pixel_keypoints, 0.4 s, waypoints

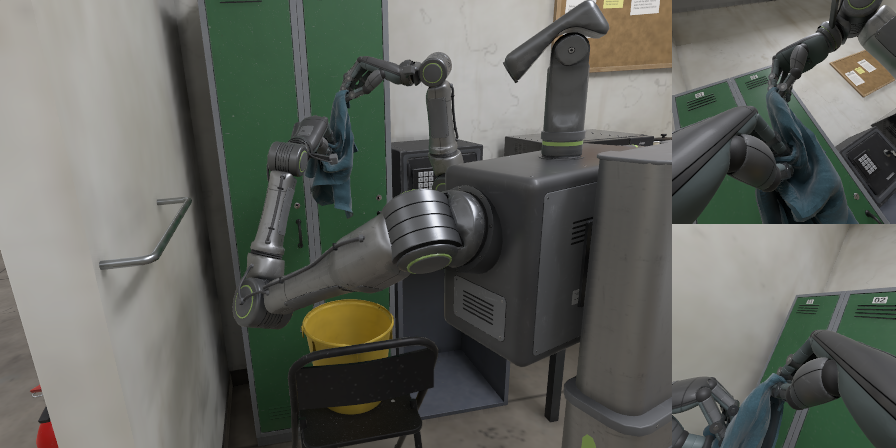R 26 -352 1221, -70 59 40, -57 -80 18, 0, tips 21 47 149, 27 63 150, 8 60 151, -15 57 145, -32 60 130. L -17 -216 1235, 30 20 93, -8 98 -18, 2, tips 14 -44 148, 25 -62 150, 7 -67 153, -15 -58 145, -33 -60 130. Camera 1400, -6 -96 -29

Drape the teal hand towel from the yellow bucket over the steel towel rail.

R541259500t501538481i496477490m498488493r500501500l500500500 L479357499492386500493379499t507469487i499518492m499515492r500498500l500497500
